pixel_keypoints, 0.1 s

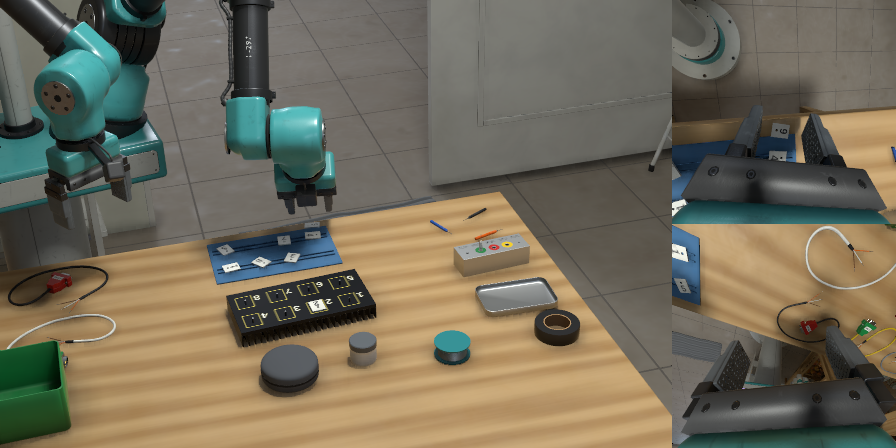R -360 -29 1658, 5 86 51, -68 40 -62, 94. L -44 -40 1852, 6 49 87, 100 -8 -3, 50. Camera 947, -5 -86 -51

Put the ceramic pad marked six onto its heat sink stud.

L468411502494469502455473502
